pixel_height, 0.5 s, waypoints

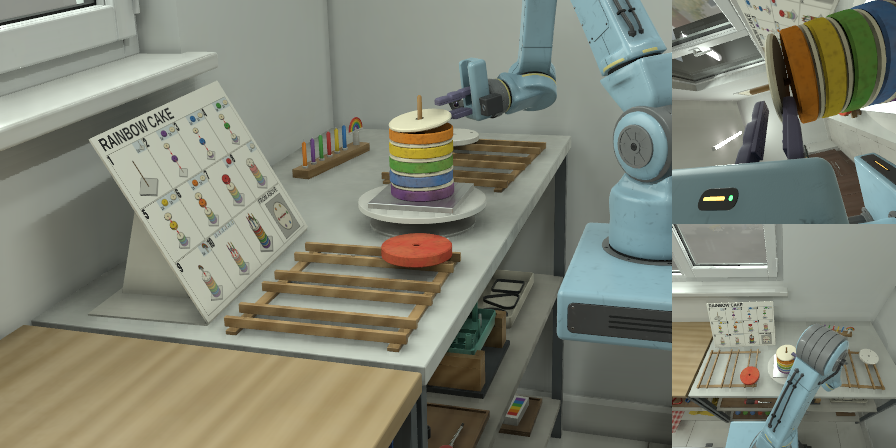R 168 381 1724, -87 13 -47, 12 99 5, 18. Base. Camera 570, -2 31 95, 100 5 0

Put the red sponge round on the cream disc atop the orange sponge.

R458106197509500482500 B500500500
